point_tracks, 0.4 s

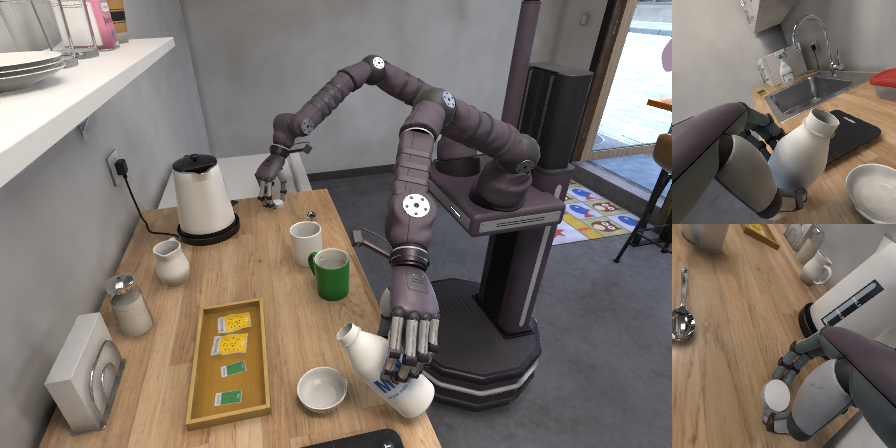R -195 -74 1307, 3 86 51, -55 44 -71, 36, tips 14 13 140, 24 64 141, 6 65 141, -10 36 56, -23 35 52. L 76 215 624, -24 96 15, -10 -17 98, 52, tips 16 -11 140, 21 -78 141, 4 -78 140, -12 -73 136, -28 -77 121. Camera 611, -3 -86 -51
0: (271.7, 166.5, 1.246)
1: (281.3, 197.1, 1.327)
2: (270.1, 204.0, 1.287)
3: (0.014, 0.013, 0.140)
4: (0.024, 0.064, 0.141)
5: (0.006, 0.065, 0.141)
6: (-0.010, 0.036, 0.056)
7: (-0.023, 0.035, 0.052)
10: (403.6, 288.1, 0.607)
11: (378.9, 348.6, 0.659)
12: (388.9, 372.0, 0.589)
13: (0.016, -0.011, 0.140)
14: (0.021, -0.078, 0.141)
15: (0.004, -0.078, 0.140)
16: (-0.012, -0.073, 0.136)
17: (-0.028, -0.077, 0.121)

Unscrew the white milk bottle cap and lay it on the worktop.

0: (270.8, 160.9, 1.236)
1: (283.8, 190.2, 1.329)
2: (265.9, 201.0, 1.266)
3: (0.015, 0.000, 0.140)
4: (0.024, 0.084, 0.141)
5: (0.006, 0.084, 0.140)
6: (-0.009, 0.033, 0.067)
7: (-0.022, 0.032, 0.061)
10: (385.6, 291.3, 0.615)
11: (382.1, 356.4, 0.659)
12: (387.7, 373.6, 0.603)
13: (0.018, -0.041, 0.133)
14: (0.020, -0.058, 0.136)
15: (0.005, -0.068, 0.138)
16: (-0.012, -0.072, 0.136)
